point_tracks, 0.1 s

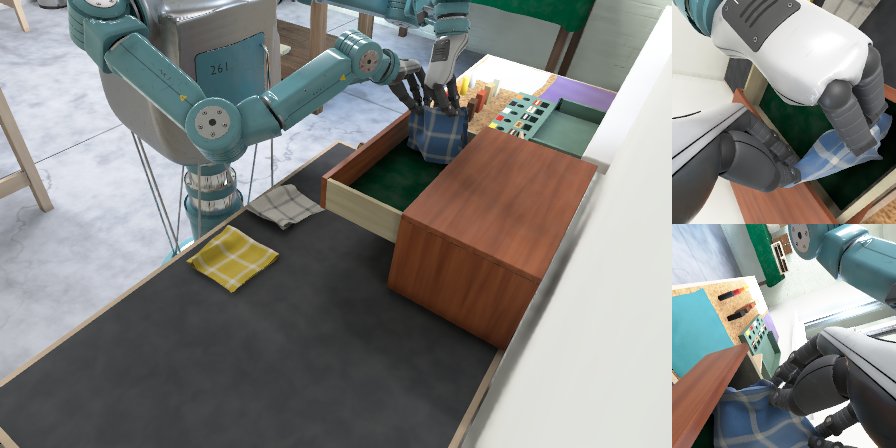R 176 -249 995, 48 67 57, 51 -74 43, 0, tips 13 39 125, 22 54 126, 3 54 127. L 233 -230 938, 45 66 60, 53 -74 42, 0, tips 14 -38 125, 21 -52 126, 4 -50 126. Base. Camera 687, 6 -74 -67
0: (394.9, 56.5, 0.927)
1: (416.2, 108.7, 0.991)
2: (420.3, 102.7, 1.000)
3: (0.013, 0.039, 0.125)
4: (0.022, 0.054, 0.126)
5: (0.003, 0.054, 0.127)
10: (432.2, 54.9, 0.866)
11: (453.7, 104.5, 0.942)
12: (449.5, 110.8, 0.933)
13: (0.014, -0.038, 0.125)
14: (0.021, -0.052, 0.126)
15: (0.004, -0.050, 0.126)
base: (0.000, 0.000, 0.000)

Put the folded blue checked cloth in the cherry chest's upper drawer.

0: (395.2, 57.4, 0.922)
1: (415.8, 109.2, 0.989)
2: (419.6, 103.1, 0.998)
3: (0.017, 0.055, 0.119)
4: (0.021, 0.044, 0.122)
5: (0.004, 0.046, 0.122)
10: (433.8, 56.6, 0.863)
11: (453.9, 105.4, 0.943)
12: (450.0, 111.9, 0.935)
13: (0.017, -0.055, 0.119)
14: (0.020, -0.040, 0.121)
15: (0.005, -0.046, 0.122)
